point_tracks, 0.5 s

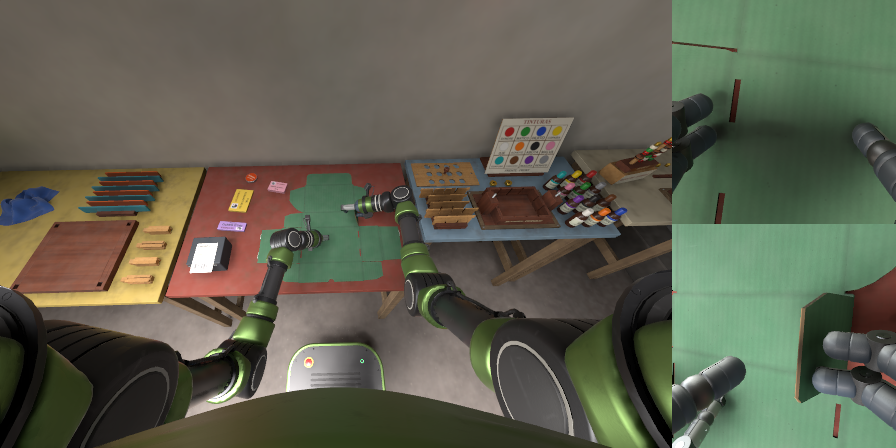R 64 -48 985, -44 16 88, 90 5 43, 42, tips 0 -32 129, 12 31 131, -12 24 130. L -100 54 977, -8 2 100, 100 -3 8, 93, tips 0 56 146, 12 -54 146, -12 -53 146. Base. Camera 881, 0 -53 -85
0: (367.2, 204.2, 0.878)
1: (344.0, 210.5, 0.971)
2: (357.4, 211.7, 0.998)
3: (0.000, -0.032, 0.129)
4: (0.012, 0.031, 0.131)
5: (-0.012, 0.024, 0.130)
10: (309.2, 237.8, 0.857)
11: (324.1, 236.1, 0.981)
12: (295.9, 237.0, 0.972)
13: (0.000, 0.056, 0.146)
14: (0.012, -0.054, 0.146)
15: (-0.012, -0.053, 0.146)
base: (0.000, 0.000, 0.000)

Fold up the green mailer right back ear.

0: (346.7, 210.3, 0.910)
1: (333.0, 216.5, 1.019)
2: (344.7, 216.8, 1.030)
3: (0.000, -0.024, 0.127)
4: (0.012, 0.025, 0.130)
5: (-0.012, 0.020, 0.130)
10: (309.9, 239.4, 0.867)
11: (324.8, 238.0, 0.992)
12: (295.5, 238.8, 0.981)
13: (0.000, 0.062, 0.145)
15: (-0.012, -0.053, 0.147)
base: (0.000, 0.000, -0.001)
